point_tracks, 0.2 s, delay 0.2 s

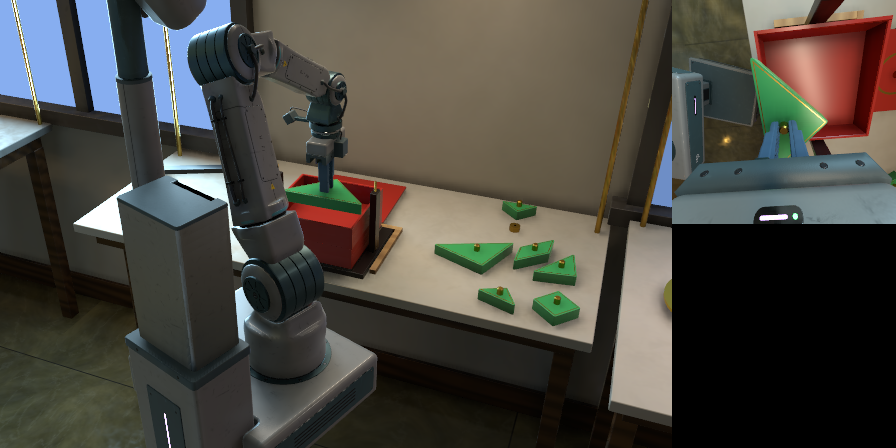R -21 -87 1619, 0 87 49, 37 -46 81, 13. Base. Camera 939, 0 -87 -50
0: (325.0, 133.2, 1.560)
1: (322.6, 186.8, 1.606)
2: (328.3, 180.5, 1.632)
base: (0.000, 0.000, 0.000)

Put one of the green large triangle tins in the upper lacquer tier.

0: (312.7, 142.2, 1.589)
1: (311.7, 193.3, 1.641)
2: (315.2, 189.5, 1.657)
